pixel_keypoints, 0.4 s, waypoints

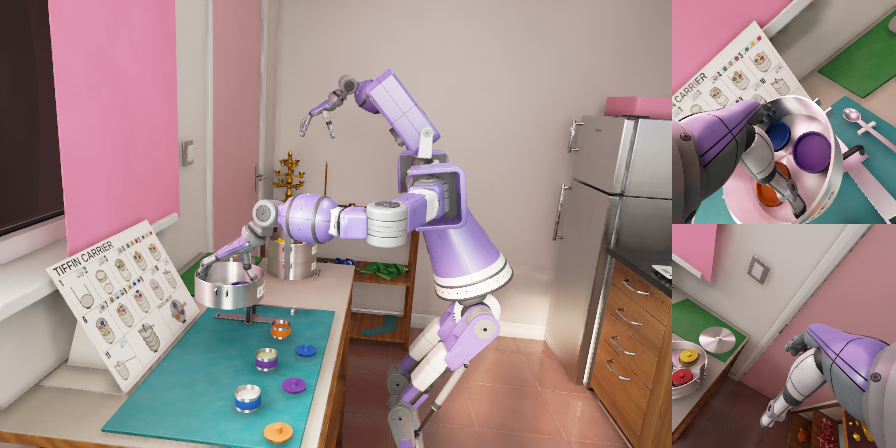R -71 -348 1942, -6 97 25, -99 -8 9, 96, tips 15 -12 123, 21 106 124, 4 106 125, -13 107 122. L -265 153 1294, -3 97 24, 99 7 -15, 96, tips 12 22 115, 20 -129 107, 5 -126 111, -12 -128 106. Base. Camera 623, 6 -97 -24

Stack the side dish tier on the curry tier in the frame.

R482318500 L409479551431545553390541547t512534464i501495497m497475480r496485488 B500500500
